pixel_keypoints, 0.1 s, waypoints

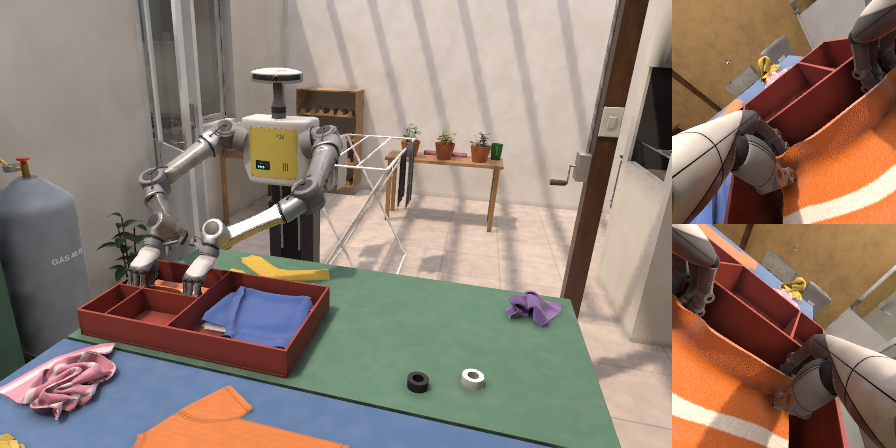R -627 226 1563, -5 97 25, -29 22 -93, 12, tips 16 37 135, 26 65 136, 7 64 135, -12 64 131. L -454 247 1515, -5 97 25, 29 -23 93, 9, tips 16 -37 135, 25 -63 135, 6 -62 135, -12 -62 131. Base. Camera 1595, 2 -94 -34

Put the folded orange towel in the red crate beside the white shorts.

R310549500315597502307604497t499497499i499504499m500504499r500501500 L358562499362611502355617496t500502499i500496500m500497499r500497500 B500499500
